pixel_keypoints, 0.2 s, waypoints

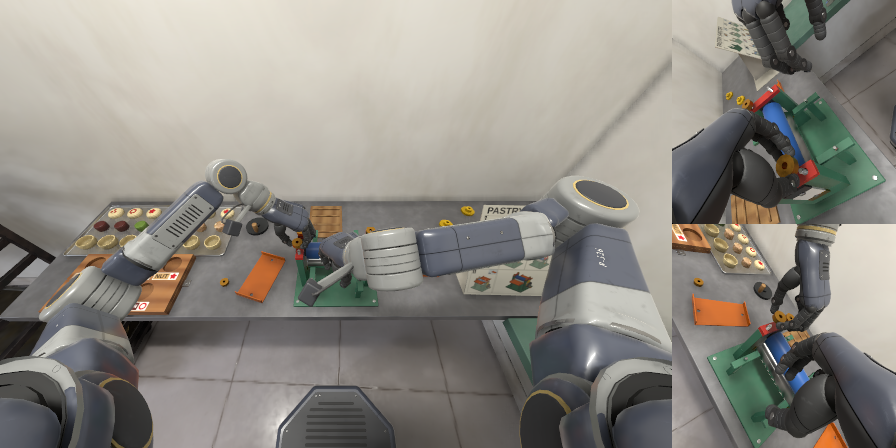R 1 107 490, 2 65 76, -50 -65 57, 38, tips 15 20 124, 24 72 125, 6 73 125, -10 40 66, -21 39 60. L -103 50 590, 0 64 77, -100 0 0, 19, tips 14 -29 124, 23 -62 125, 5 -63 126, -10 -43 56, -22 -42 51. Base. Head 0 48. Camera 1528, 0 -67 -75

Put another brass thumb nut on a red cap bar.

R498523501507589497492554504t500499500i500500500m500500500r500500500l500500500 L454486520456531517466530517t500481494i499506498m500512495r500500500l501500500 B500500500
